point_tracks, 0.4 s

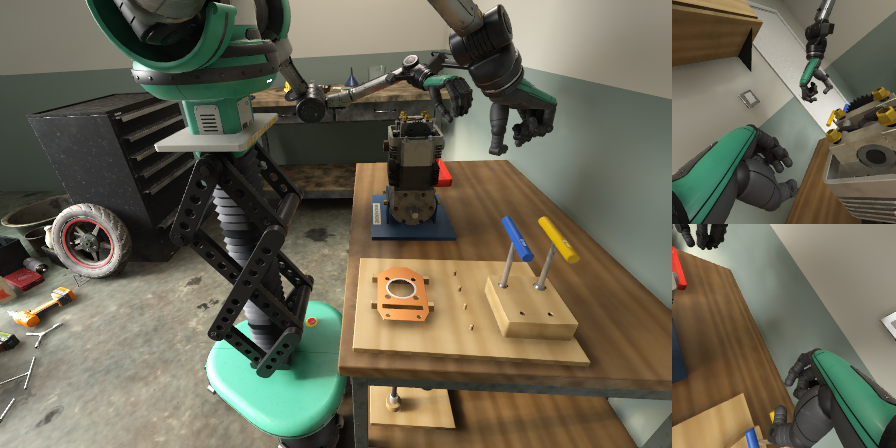R 317 -129 572, 19 87 45, 86 -37 35, 16, tips 17 24 106, 17 67 107, 6 44 74, -10 40 66, -21 39 60. L 313 -292 849, 32 95 -4, -32 15 94, 16, tips 15 -31 124, 21 -62 125, 4 -62 125, -12 -63 122, -28 -65 109. Base. Camera 1242, -6 -86 -51
0: (515.8, 79.3, 0.518)
1: (504.6, 154.1, 0.566)
2: (518.0, 148.2, 0.578)
3: (0.017, 0.024, 0.106)
4: (0.017, 0.067, 0.107)
5: (0.006, 0.044, 0.074)
6: (-0.010, 0.040, 0.066)
7: (-0.021, 0.039, 0.060)
10: (437.4, 72.0, 0.854)
11: (447.9, 116.8, 0.866)
12: (456.9, 110.5, 0.832)
13: (0.015, -0.031, 0.124)
14: (0.021, -0.062, 0.125)
15: (0.004, -0.062, 0.125)
16: (-0.012, -0.063, 0.122)
17: (-0.028, -0.065, 0.109)
base: (0.000, 0.000, 0.000)

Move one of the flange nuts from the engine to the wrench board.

0: (485.3, 58.7, 0.560)
1: (471.1, 128.3, 0.620)
2: (482.8, 126.6, 0.622)
3: (0.018, 0.035, 0.103)
4: (0.019, 0.057, 0.103)
5: (0.006, 0.044, 0.072)
6: (-0.010, 0.040, 0.064)
7: (-0.021, 0.039, 0.058)
10: (437.4, 71.7, 0.854)
11: (447.9, 116.6, 0.866)
12: (456.9, 110.2, 0.832)
16: (-0.012, -0.062, 0.122)
17: (-0.028, -0.064, 0.109)
